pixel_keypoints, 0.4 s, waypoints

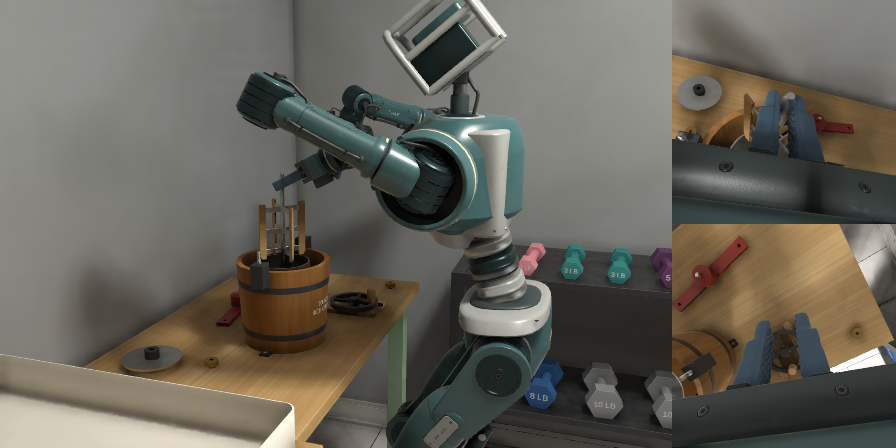R -7 -131 1859, -29 88 38, 61 -13 78, 22. L -122 -88 1554, -84 39 37, 30 -23 93, 9. Base. Camera 634, -1 -97 -23

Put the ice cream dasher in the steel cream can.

R510362500 L489470515447501512444503517
